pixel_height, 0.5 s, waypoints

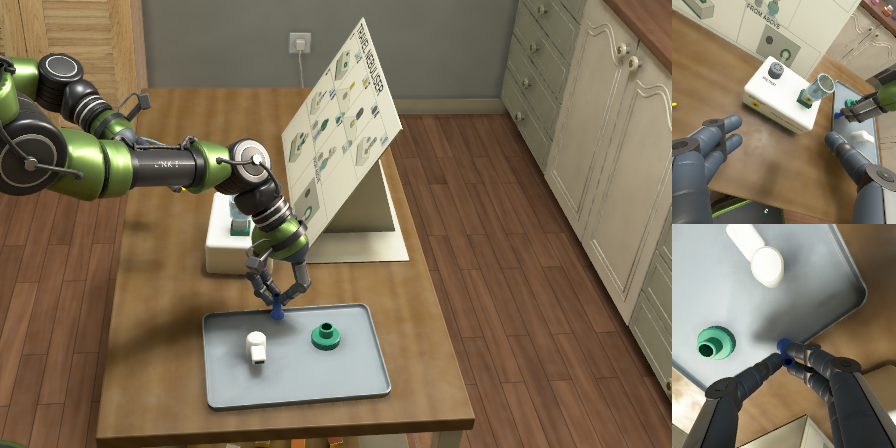R -37 926 1054, 0 100 0, -92 0 39, 2, tips 0 -9 145, 12 11 146, -12 10 147. L -238 829 1233, 70 71 0, 34 -34 -88, 90, tips 0 54 146, 12 -53 146, -12 -53 146. Base. Camera 980, 4 59 80, 100 -6 0

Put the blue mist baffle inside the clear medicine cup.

R263226147500493500498t500506497i500494498m500493498 L166176152500500500499t500500499i500500500m500500500 B500500500
